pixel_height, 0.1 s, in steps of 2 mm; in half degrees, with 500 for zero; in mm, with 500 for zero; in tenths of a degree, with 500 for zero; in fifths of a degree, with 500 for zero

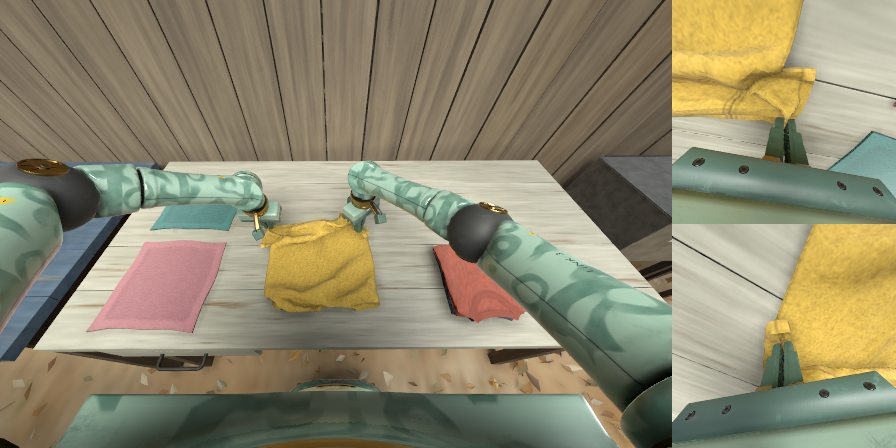R 73 579 437, 0 100 0, -74 0 -67, 3. L -215 569 440, -1 97 26, -100 -1 0, 4. Base. Head 0 52. Camera 1380, 0 79 61, 100 0 0

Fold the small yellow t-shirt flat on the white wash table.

R358226401500500500501 L268224406500500500502 B500500500
